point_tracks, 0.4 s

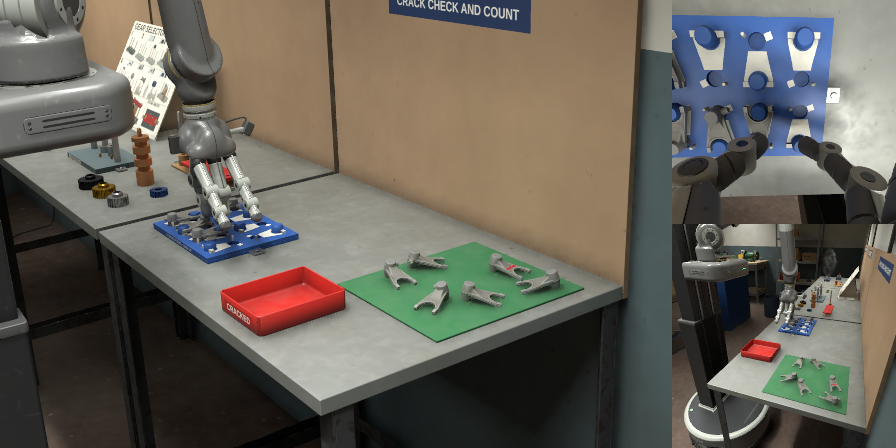R -227 -27 1794, 9 94 32, 50 24 -83, 32, tips 0 -30 176, 30 125 157, 0 26 178, -30 125 157. Base. Camera 652, -5 -94 -34
0: (203.8, 146.1, 1.755)
1: (207.0, 205.5, 1.816)
2: (218.2, 211.9, 1.772)
3: (0.000, -0.030, 0.176)
4: (0.030, 0.125, 0.157)
5: (0.000, 0.026, 0.178)
6: (-0.030, 0.125, 0.157)
base: (0.000, 0.000, 0.000)

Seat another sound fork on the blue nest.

0: (247.0, 147.8, 1.703)
1: (248.5, 209.1, 1.763)
2: (256.9, 216.5, 1.717)
3: (0.000, -0.028, 0.176)
5: (0.000, 0.027, 0.178)
